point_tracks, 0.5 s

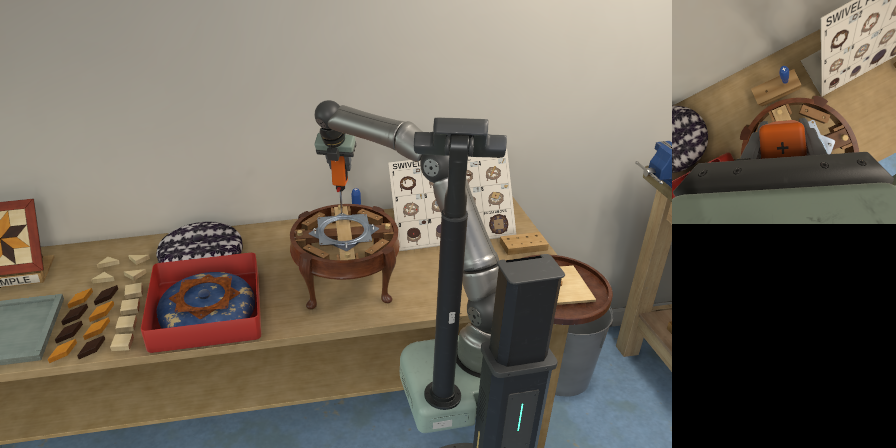R 13 -177 1885, 15 54 83, 97 10 -24, 42. Base. Camera 1224, -5 -84 -53
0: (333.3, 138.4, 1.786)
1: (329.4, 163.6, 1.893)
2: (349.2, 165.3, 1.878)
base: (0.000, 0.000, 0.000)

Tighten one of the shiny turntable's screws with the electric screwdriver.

0: (333.1, 142.2, 1.795)
1: (330.9, 167.5, 1.899)
2: (347.4, 168.8, 1.887)
